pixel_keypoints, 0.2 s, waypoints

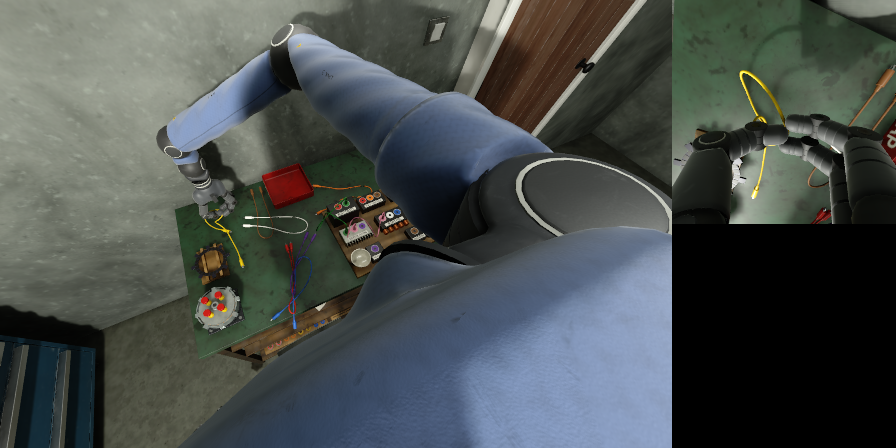R -451 -43 1027, 0 53 85, 75 -56 35, 0, tips 0 -7 157, 15 11 157, -15 4 159. Base. Head -39 58. Camera 1741, 0 -52 -85

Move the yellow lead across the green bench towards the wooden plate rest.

R377459544385488539391482542t500508494i500496498m500490495 B500500500 E501500
